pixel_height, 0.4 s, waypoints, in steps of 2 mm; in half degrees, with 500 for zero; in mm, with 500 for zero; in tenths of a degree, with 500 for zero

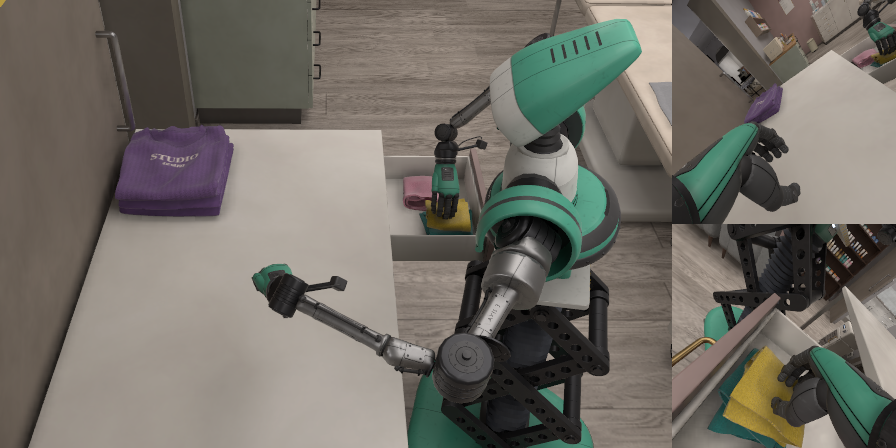R 332 1408 1633, -1 100 0, 1 0 -100, 24, tips 15 29 124, 21 68 125, 4 69 125, -13 64 122, -27 66 109. L -103 1163 1058, -6 98 20, 27 21 -94, 46, tips 15 -16 124, 21 -77 125, 4 -77 125, -13 -78 122, -27 -80 109. Base. Camera 2139, 1 67 74, 100 -1 0

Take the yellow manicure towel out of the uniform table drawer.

R448205372495500500521t500487500i500510500m500508500r500513500l500513500 L281299488500500500499t500500500i500499500m500499500r500500500l500500500 B500500500
